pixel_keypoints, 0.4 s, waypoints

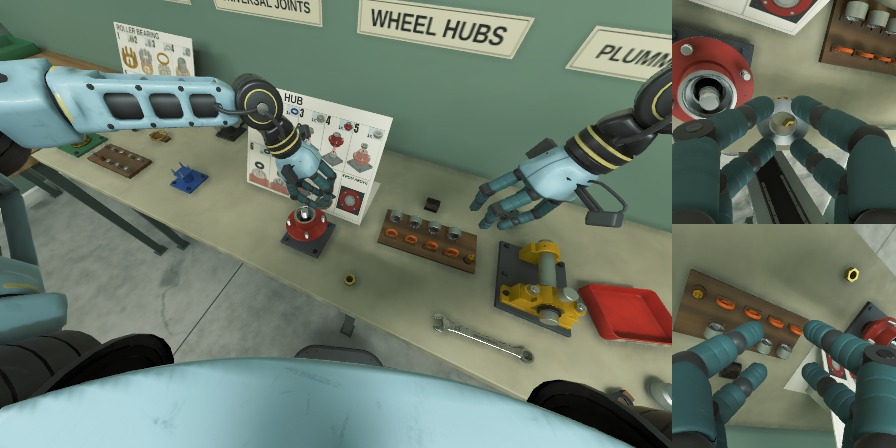R 276 -17 397, -32 50 80, -94 -6 -34, 27, tips 18 -22 131, 19 22 131, -19 22 131, -19 -21 131. L -34 -62 499, 39 55 74, 91 -8 -42, 11, tips 20 13 131, 19 -15 132, -19 -14 132, -19 13 131. Base. Head 6 57. Camera 572, 0 -55 -84

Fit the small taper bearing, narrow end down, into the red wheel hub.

R763418414704492440680504454t500500501i500500500m500500500r500500500 L458402544469462569461461547t499487494i500521490m500521490r500480491 B500500500
